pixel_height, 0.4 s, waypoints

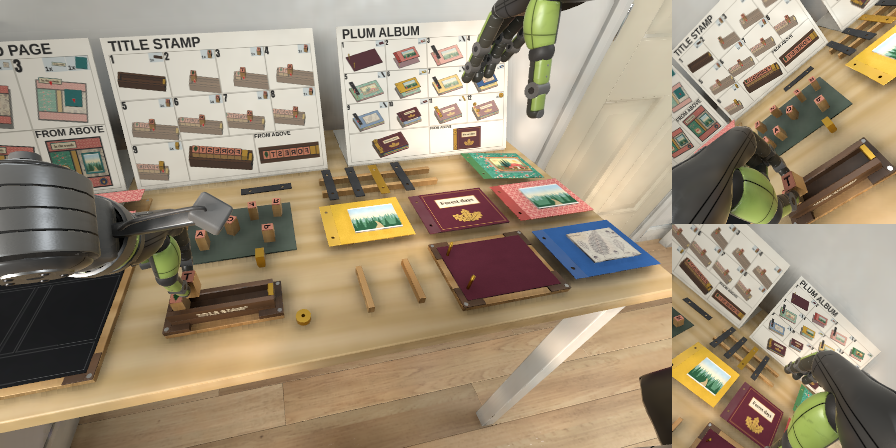R 200 139 392, 0 100 0, -28 0 96, 96, tips 15 -12 123, 21 106 124, 4 106 125, -13 107 122, -28 104 102. L -196 328 250, 0 100 0, 20 0 -98, 6, tips 15 -32 124, 16 -61 125, 7 -45 63, -10 -42 56, -22 -42 51. Base. Camera 416, 0 68 73, 100 0 0

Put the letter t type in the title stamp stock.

R499087278500500500500 L186281082500499500494t502483495i503517494m500500500r501501501l500500500 B500499500
